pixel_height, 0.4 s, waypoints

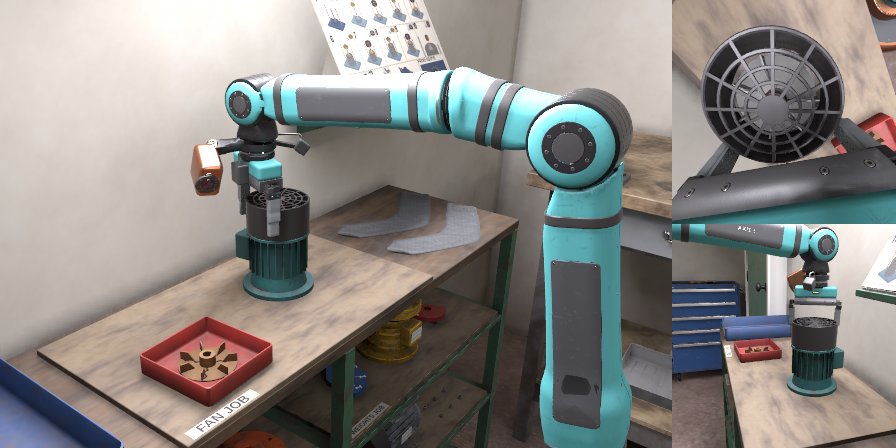R -133 493 1189, 0 100 0, 52 0 -85, 110. Camera 654, 1 39 92, 100 -2 0

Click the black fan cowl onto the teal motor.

R259185227502500505500
